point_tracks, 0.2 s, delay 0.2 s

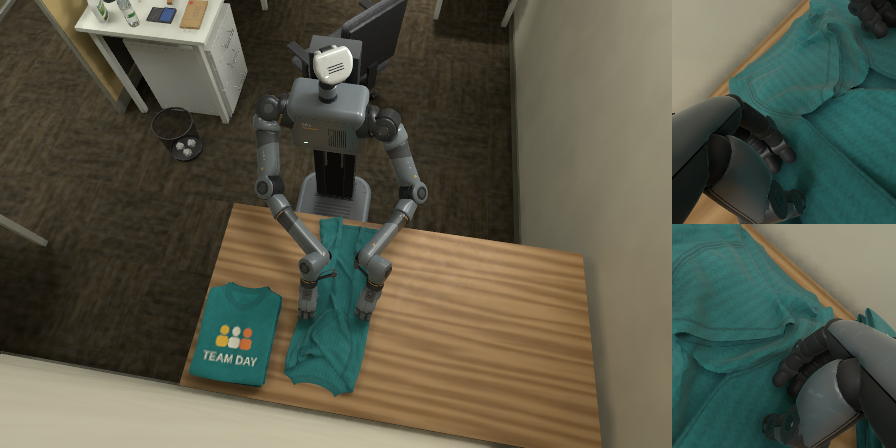R -95 327 1539, -1 46 89, -18 87 -45, 26, tips 16 25 123, 25 68 124, 6 68 124, -14 68 121. L 102 326 1540, -2 46 89, 35 -83 44, 26, tips 17 -25 123, 25 -68 125, 6 -68 124, -14 -68 121. Base. Camera 1557, 0 -41 -91
0: (309.3, 298.4, 1.432)
1: (311.9, 301.6, 1.549)
2: (309.4, 313.1, 1.528)
3: (0.016, 0.025, 0.123)
4: (0.025, 0.068, 0.124)
5: (0.006, 0.068, 0.124)
6: (-0.014, 0.068, 0.121)
10: (363.8, 297.7, 1.434)
11: (363.2, 301.4, 1.550)
12: (359.3, 312.3, 1.530)
13: (0.017, -0.025, 0.123)
14: (0.025, -0.068, 0.125)
15: (0.006, -0.068, 0.124)
16: (-0.014, -0.068, 0.121)
base: (0.000, 0.000, 0.000)

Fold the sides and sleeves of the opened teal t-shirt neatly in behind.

0: (309.3, 298.3, 1.430)
1: (311.8, 301.5, 1.547)
2: (309.4, 312.9, 1.526)
3: (0.016, 0.026, 0.123)
6: (-0.015, 0.068, 0.121)
10: (363.8, 297.9, 1.433)
11: (363.2, 301.4, 1.550)
12: (359.3, 312.4, 1.530)
13: (0.016, -0.025, 0.124)
16: (-0.014, -0.069, 0.122)
